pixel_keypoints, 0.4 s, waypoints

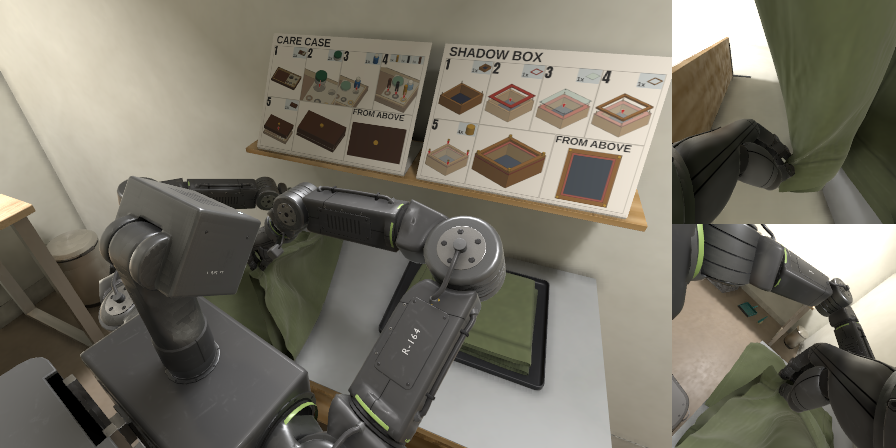R -151 94 787, 3 80 60, -90 -23 36, 0, tips 10 45 99, 18 49 105, 2 51 106, -11 44 102, -24 46 92. L -43 -29 1135, 29 20 94, -95 -5 30, 0, tips 12 -37 103, 18 -50 106, 3 -49 105, -11 -43 103, -23 -44 92. Base. Camera 782, -3 -80 -60

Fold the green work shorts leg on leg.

R431499494443570494435566495t508528479i498476487m502485493r500499500l500500500 L482470495494485494497485496t502483492i499514495m501507497r500500500 B492514508
